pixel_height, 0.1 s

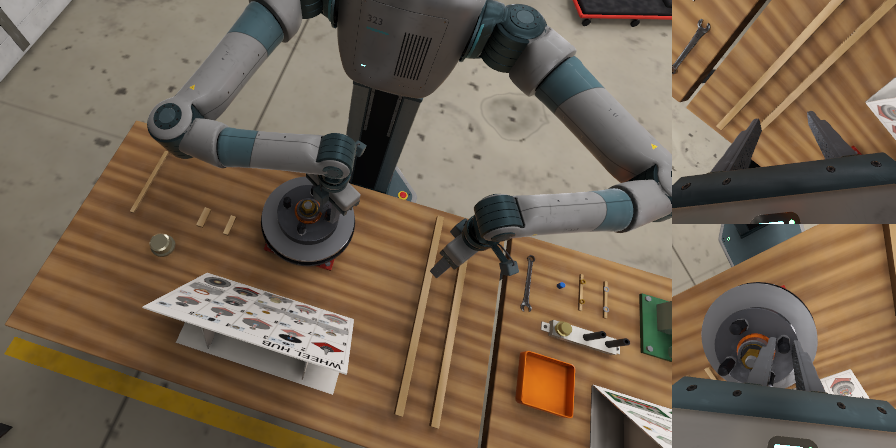R 38 884 410, 0 100 0, 67 0 -74, 28. L 328 866 280, 0 100 0, -80 0 -60, 80. Base. Camera 1044, 6 92 39, 100 -6 0

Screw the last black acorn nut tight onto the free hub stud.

R328212161500425500500 L449260178 B500500500
